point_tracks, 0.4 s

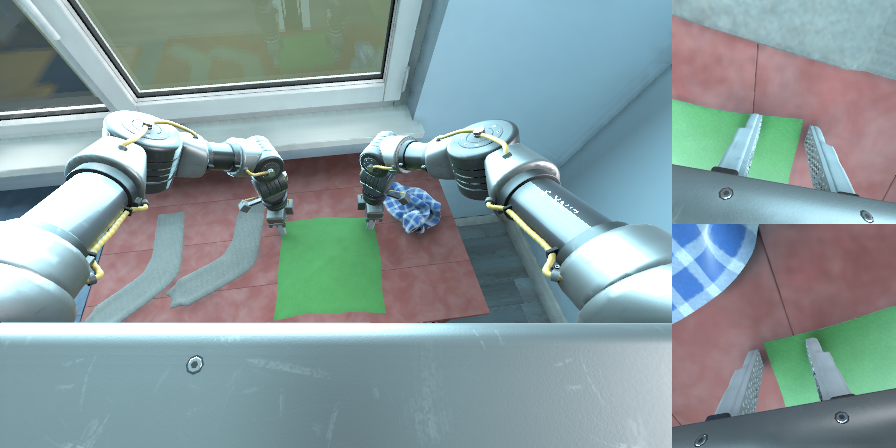R 106 -15 874, 0 51 86, 4 86 -51, 43. L -167 0 865, 0 51 86, -4 -86 51, 43. Base. Head 0 61. Camera 1551, 0 -48 -88
0: (372.9, 195.8, 0.771)
1: (367.4, 210.0, 0.890)
2: (369.4, 226.7, 0.858)
10: (275.0, 201.2, 0.762)
11: (282.7, 214.7, 0.881)
12: (281.5, 231.9, 0.849)
base: (0.000, 0.000, 0.000)
head: (0.001, 1.071)

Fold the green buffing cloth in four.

0: (372.7, 196.8, 0.776)
1: (367.9, 216.4, 0.885)
2: (368.5, 222.0, 0.874)
10: (275.4, 202.2, 0.768)
11: (282.8, 218.4, 0.882)
12: (282.0, 230.3, 0.859)
base: (0.000, 0.000, 0.001)
head: (-0.001, 1.071)
